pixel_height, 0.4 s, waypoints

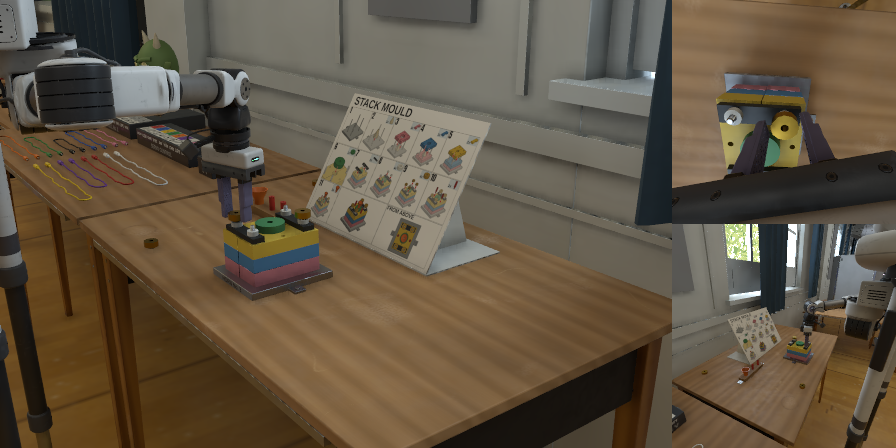R -188 437 1309, 1 100 1, -78 0 62, 37. Base. Camera 564, -1 33 94, 100 2 0

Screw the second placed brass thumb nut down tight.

R235211127499395500500 B500500500
